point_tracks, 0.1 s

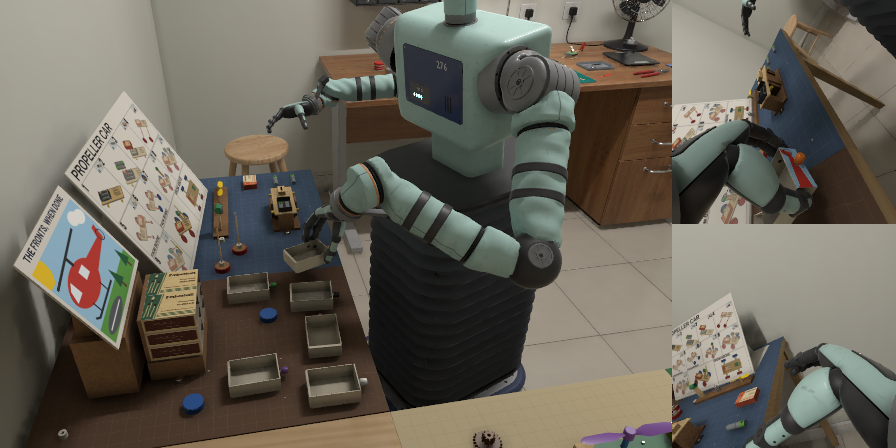R -133 -265 1484, -8 75 -66, -99 0 12, 81, tips 13 -10 103, 18 89 104, 3 90 105. L -32 49 1046, -28 90 33, 53 43 -73, 47, tips 13 -9 105, 18 -68 105, 4 -69 105. Base. Camera 637, -1 -85 -52
0: (292.0, 99.7, 1.563)
1: (304.5, 125.6, 1.478)
2: (268.3, 126.4, 1.490)
3: (0.013, -0.010, 0.103)
4: (0.018, 0.089, 0.104)
5: (0.003, 0.090, 0.105)
10: (336.1, 191.2, 1.007)
11: (327.5, 256.9, 1.022)
12: (309.8, 240.8, 1.071)
13: (0.013, -0.009, 0.105)
14: (0.018, -0.068, 0.105)
15: (0.004, -0.069, 0.105)
base: (0.000, 0.000, 0.000)

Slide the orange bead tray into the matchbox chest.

0: (292.0, 99.7, 1.563)
1: (304.4, 125.6, 1.478)
2: (268.2, 126.4, 1.490)
10: (327.9, 197.7, 0.956)
11: (312.7, 263.1, 0.982)
12: (303.9, 248.2, 1.023)
13: (0.014, -0.026, 0.102)
14: (0.018, -0.057, 0.104)
15: (0.004, -0.063, 0.104)
